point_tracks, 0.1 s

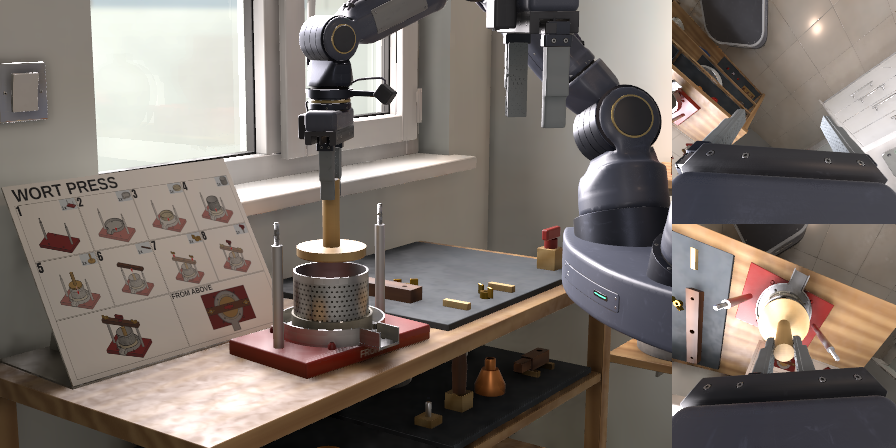R -8 -51 1599, 1 98 18, -25 18 -95, 25. L 191 -111 1035, 1 98 19, 12 18 -98, 110. Base. Camera 490, -1 -98 -18
0: (328.8, 108.7, 1.577)
1: (333.6, 186.8, 1.621)
2: (325.9, 191.4, 1.578)
10: (536.1, -18.3, 1.012)
11: (554.4, 114.4, 0.971)
12: (513.8, 103.7, 1.098)
base: (0.000, 0.000, 0.000)

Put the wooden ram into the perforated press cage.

0: (329.0, 116.9, 1.580)
1: (331.6, 196.0, 1.612)
2: (328.1, 198.1, 1.592)
10: (536.4, -18.3, 1.012)
11: (554.6, 114.4, 0.971)
12: (514.0, 103.8, 1.098)
